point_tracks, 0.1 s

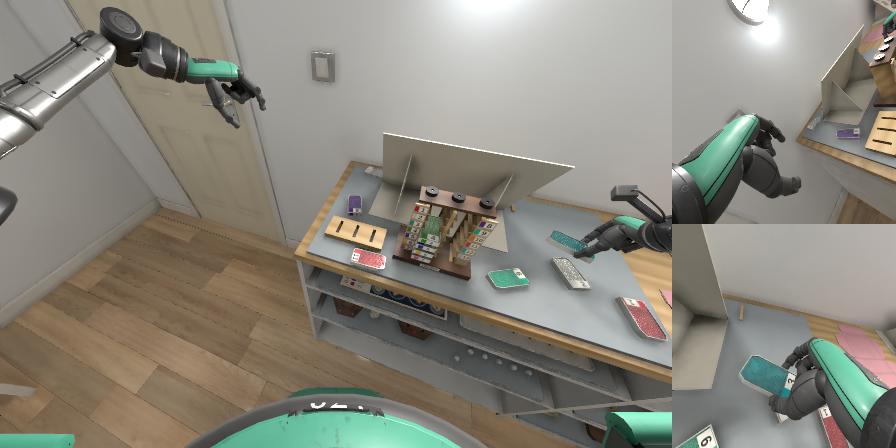R 594 55 537, -14 55 82, 74 -49 45, 27, tips 15 17 124, 15 74 125, 7 45 63, -10 43 56, -22 42 51. L -206 -261 529, 28 50 82, -78 62 -11, 38, tips 15 -10 124, 15 -83 125, 6 -44 74, -10 -40 66, -22 -39 59. Base. Head 0 45. Camera 547, 0 -68 -73
0: (647.4, 217.3, 0.438)
1: (580.2, 251.1, 0.526)
2: (585.0, 240.6, 0.548)
3: (0.015, 0.017, 0.124)
4: (0.015, 0.074, 0.125)
5: (0.007, 0.045, 0.063)
6: (-0.010, 0.043, 0.056)
7: (-0.022, 0.042, 0.051)
10: (210.0, 56.4, 0.431)
11: (237.4, 119.7, 0.526)
12: (257.7, 105.7, 0.532)
13: (0.015, -0.010, 0.124)
14: (0.015, -0.083, 0.125)
15: (0.006, -0.044, 0.074)
16: (-0.010, -0.040, 0.066)
17: (-0.022, -0.039, 0.059)
base: (0.000, 0.000, 0.000)
head: (0.001, 0.785)

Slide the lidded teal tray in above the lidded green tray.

0: (646.7, 217.1, 0.439)
1: (580.6, 249.2, 0.531)
2: (583.8, 242.0, 0.546)
3: (0.016, 0.039, 0.119)
4: (0.017, 0.053, 0.120)
7: (-0.021, 0.042, 0.050)
10: (210.9, 56.5, 0.432)
11: (238.1, 119.7, 0.527)
12: (258.2, 105.8, 0.533)
17: (-0.021, -0.039, 0.059)
base: (0.025, 0.057, -0.071)
